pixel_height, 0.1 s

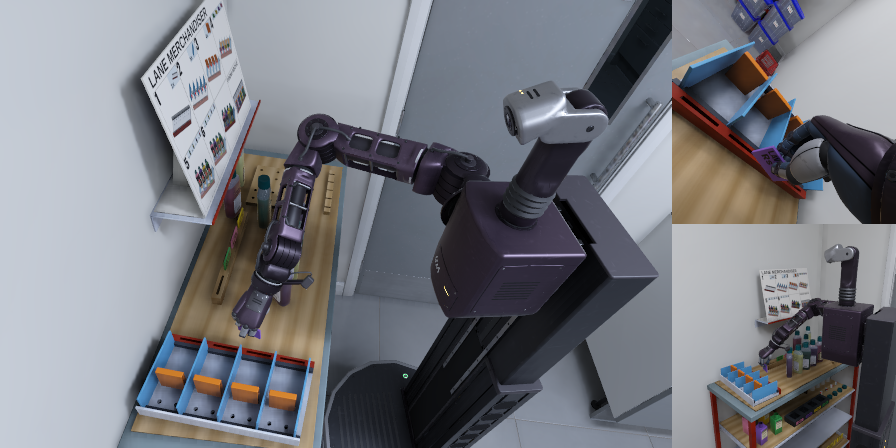R -91 842 452, -24 96 11, -30 3 -95, 0, tips 13 33 104, 20 46 105, 5 45 106, -9 35 47, -18 35 43. Base. Camera 954, 9 73 68, 99 -12 0

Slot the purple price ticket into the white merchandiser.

R253334105500487500500t501513496i499494497m499493496r500500500l500500500 B500500500
